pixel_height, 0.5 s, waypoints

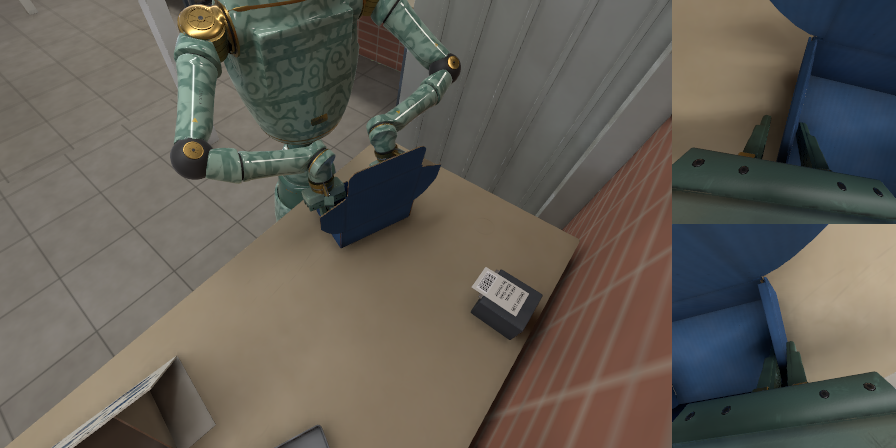R -37 784 582, 10 98 -18, -88 0 -47, 9. L 175 797 705, 28 93 -24, -86 13 -50, 37. Base. Camera 836, -2 81 58, 100 2 0

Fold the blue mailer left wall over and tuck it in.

R328219049500500500491 L397190025496500493499 B500500500
